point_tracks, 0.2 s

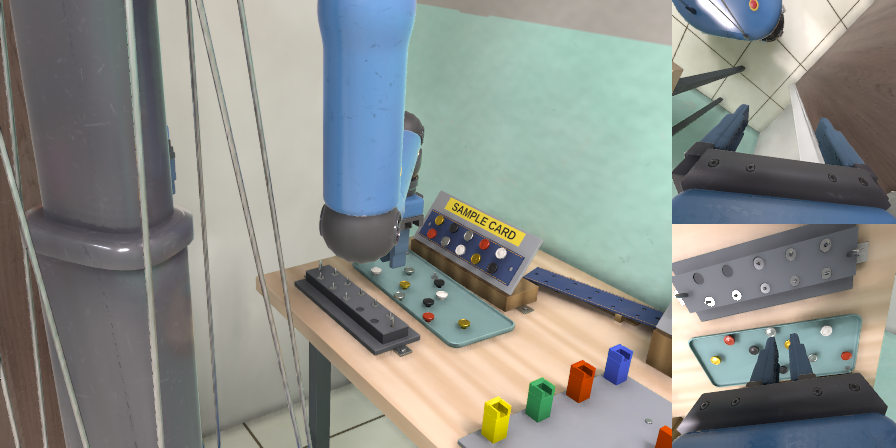R 100 58 1215, -2 92 40, -50 -35 79, 19. L -368 -76 1352, -1 92 40, -90 -19 40, 94. Base. Camera 617, 2 -92 -40
0: (395.8, 192.1, 1.167)
1: (398.3, 260.5, 1.199)
2: (385.8, 251.8, 1.230)
10: (140.0, 124.4, 1.304)
11: (123.4, 179.5, 1.375)
12: (169.6, 189.1, 1.330)
base: (0.000, 0.000, 0.000)

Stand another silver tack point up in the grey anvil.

0: (417.6, 187.1, 1.194)
1: (418.4, 254.2, 1.226)
2: (407.6, 245.5, 1.258)
10: (139.9, 124.4, 1.304)
11: (123.4, 179.5, 1.375)
12: (169.6, 189.2, 1.329)
